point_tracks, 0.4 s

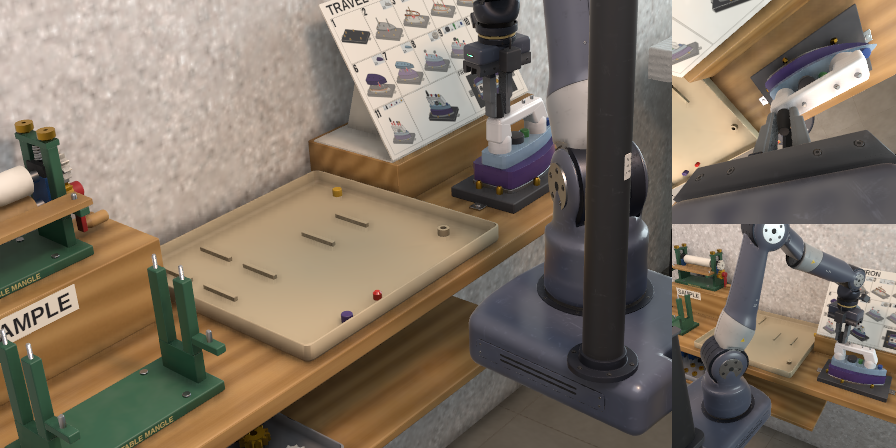R 279 -200 1933, 8 90 44, 84 -29 45, 19. Base. Camera 850, -8 -90 -44
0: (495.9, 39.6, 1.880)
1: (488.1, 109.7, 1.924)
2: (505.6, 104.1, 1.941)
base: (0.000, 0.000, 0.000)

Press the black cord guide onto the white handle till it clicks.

0: (495.6, 38.8, 1.879)
1: (485.0, 109.9, 1.920)
2: (508.3, 102.6, 1.943)
